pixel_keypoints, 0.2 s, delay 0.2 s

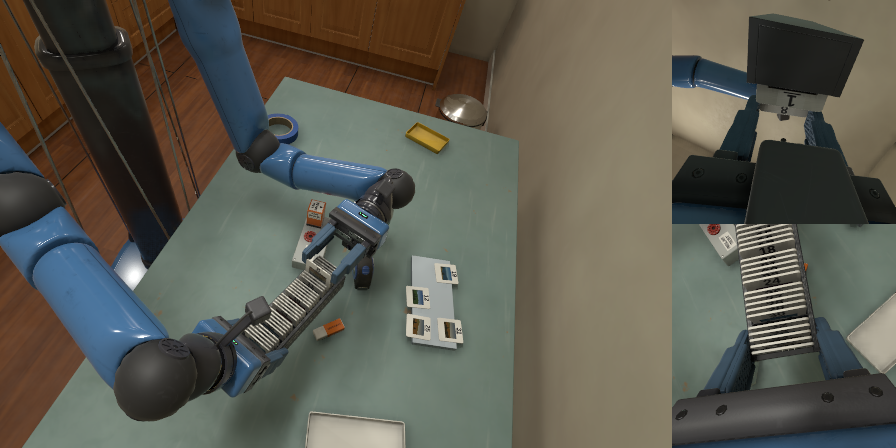R -114 180 612, 29 12 95, 78 54 -30, 62. L -21 64 648, -60 58 -55, 79 52 -31, 49. Base. Camera 773, 11 -61 -79

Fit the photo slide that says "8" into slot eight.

R380699499408654497441698502 L526500516500581519470549516 B500500500
